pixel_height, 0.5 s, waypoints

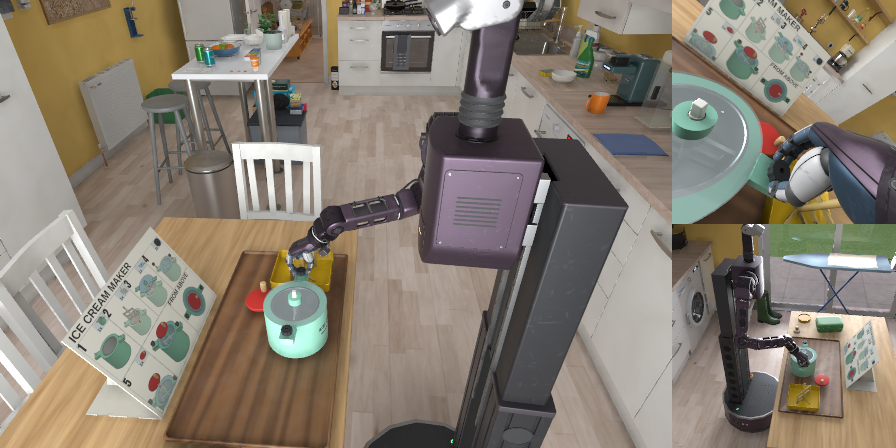R -116 803 957, 0 100 0, -97 0 23, 22, tips 10 22 104, 21 55 105, 6 58 106, -8 36 47, -18 35 43. Base. Camera 956, -1 56 83, 100 2 0

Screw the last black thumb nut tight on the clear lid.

R300264170500500500515t502493500i498511500m500506500r500499505l501498505 B500500500
